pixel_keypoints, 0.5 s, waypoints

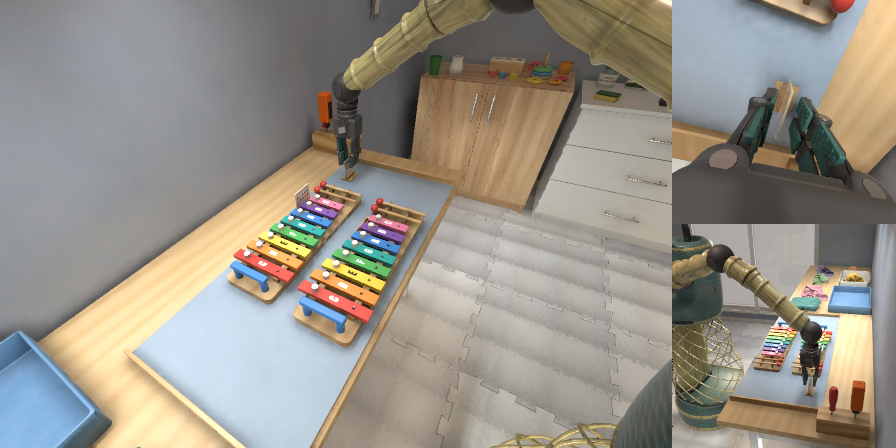R 43 -221 1035, 5 76 64, -86 -30 42, 28. Base. Camera 581, -5 -77 -64

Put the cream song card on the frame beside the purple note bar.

R511350500514403506510400495 B500500500
